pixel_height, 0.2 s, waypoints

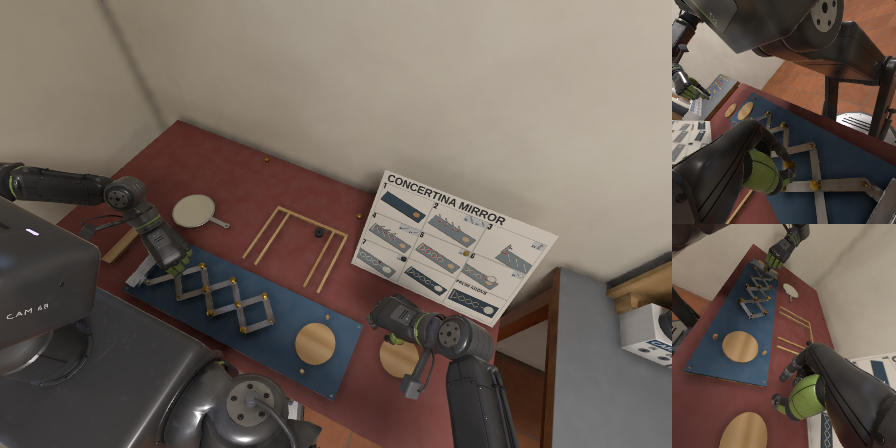R 137 678 170, 0 100 0, -72 0 69, 10, tips 15 29 125, 15 64 125, 7 43 74, -10 40 66, -21 39 59. L -360 749 332, 3 100 -2, -68 4 74, 4, tips 15 -33 124, 16 -58 125, 6 -45 62, -10 -42 56, -22 -42 51. Base. Camera 838, 5 84 54, 100 -6 0

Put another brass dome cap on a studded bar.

R380331161500500500501t500500500i500500500m500501499r500500500l501499499 L172284083500515500496t501491498i501508498m500500500r500500500l501500500 B500500500
